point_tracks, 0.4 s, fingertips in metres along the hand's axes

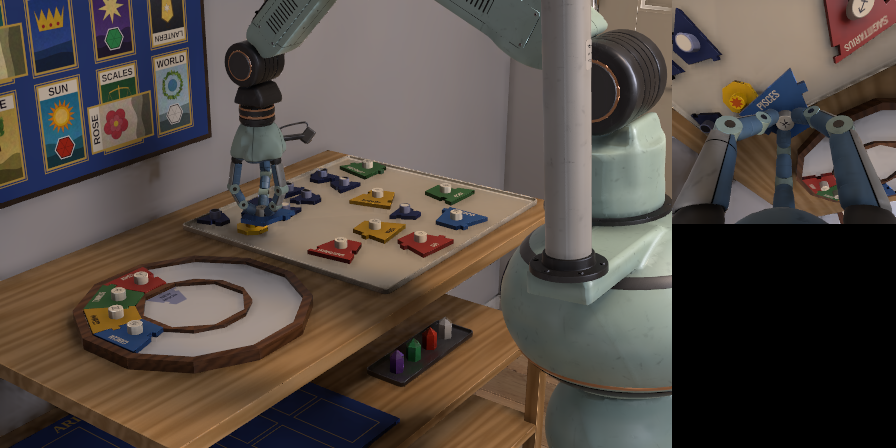R -129 -32 1765, 1 93 38, -15 38 -91, 16, tips 0 -15 146, 15 9 146, -14 8 146. Base. Camera 707, -1 -93 -37
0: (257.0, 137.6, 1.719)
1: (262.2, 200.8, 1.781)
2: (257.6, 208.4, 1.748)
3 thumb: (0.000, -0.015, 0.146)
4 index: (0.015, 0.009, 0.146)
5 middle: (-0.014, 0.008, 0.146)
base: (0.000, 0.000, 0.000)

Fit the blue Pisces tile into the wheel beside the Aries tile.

0: (206.3, 154.1, 1.643)
1: (208.9, 221.4, 1.697)
2: (212.0, 226.1, 1.678)
3 thumb: (0.000, -0.007, 0.142)
4 index: (0.005, 0.002, 0.141)
5 middle: (-0.002, 0.000, 0.140)
